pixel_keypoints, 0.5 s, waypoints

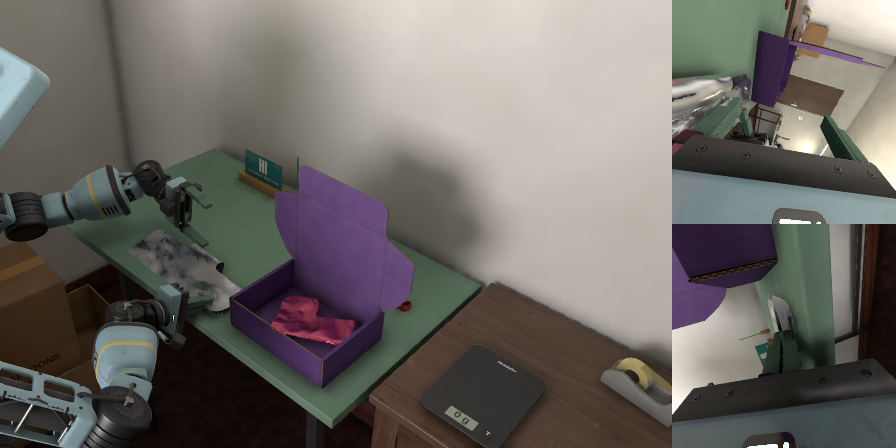R -293 177 1469, 65 -12 75, -24 91 35, 2. L -311 -1 1530, 72 54 -43, 19 -75 -63, 110. Base. Camera 1000, 5 -83 -56

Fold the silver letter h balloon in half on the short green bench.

R326633500371607500370624501 L354483522385495521382553522
